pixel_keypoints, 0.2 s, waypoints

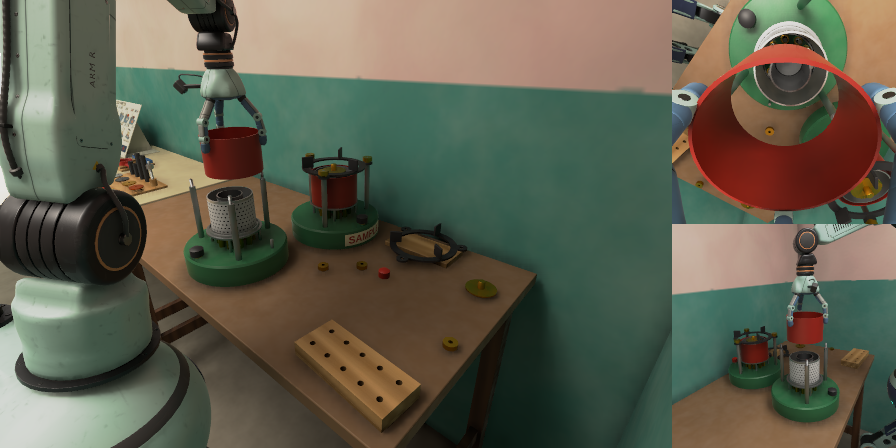R -239 -190 845, 2 90 43, 50 -38 78, 127, tips 0 -71 147, 62 35 147, -63 36 147. Base. Camera 506, -2 -90 -43

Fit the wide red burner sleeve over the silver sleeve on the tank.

R379306523368398527405377518t500517502i475486502m525486503 B500500500
